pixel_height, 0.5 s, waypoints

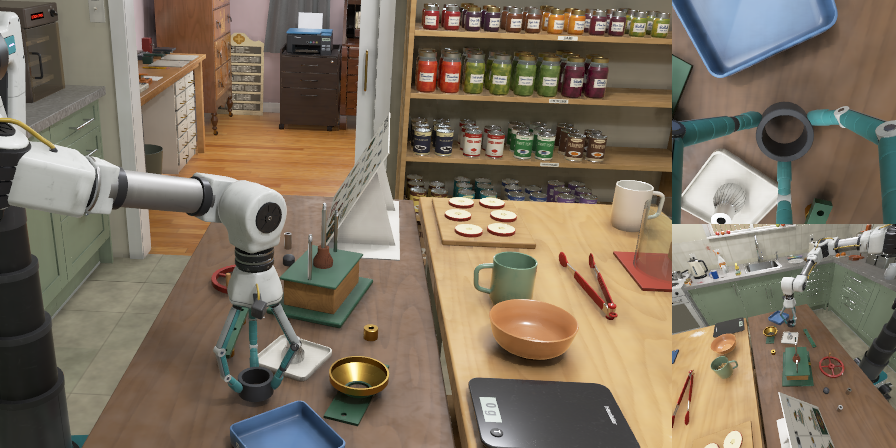R -111 661 983, 0 100 0, -94 0 34, 52, tips 0 -32 198, 29 16 199, -28 16 199. Base. Camera 700, 1 37 93, 100 -3 0

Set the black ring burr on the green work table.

R255384027500498500501t500499500i501500500m499501500 B500499500
